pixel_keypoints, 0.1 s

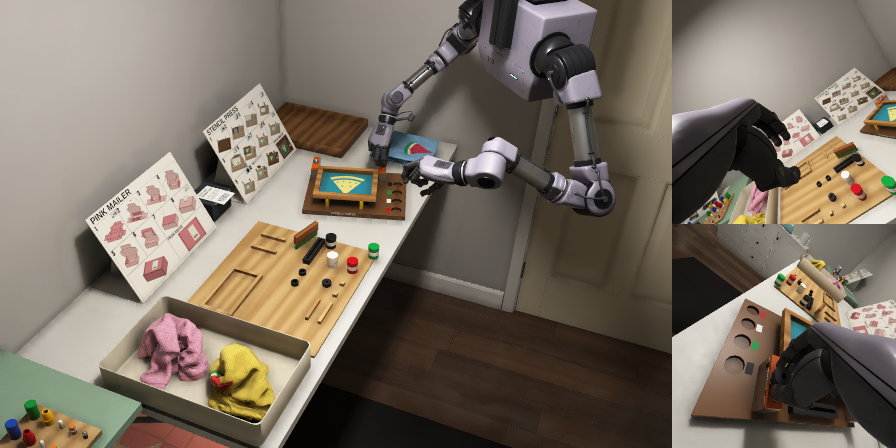R 174 -231 2622, 0 81 59, -41 54 -74, 22, tips 14 28 124, 22 65 125, 5 65 125, -12 41 57, -27 39 53. L 215 -104 1916, -48 53 70, 74 68 -1, 40, tips 15 -19 124, 23 -74 126, 5 -74 125, -11 -40 66, -27 -38 59. Base. Camera 1450, 1 -81 -59

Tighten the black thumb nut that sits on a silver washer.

R548362500548403497544407503t502514496i500494499m500494498r500500500l500501498 L605401500586450500571430500t500499500i500501500m500500500r500500500l500500500 B500500500
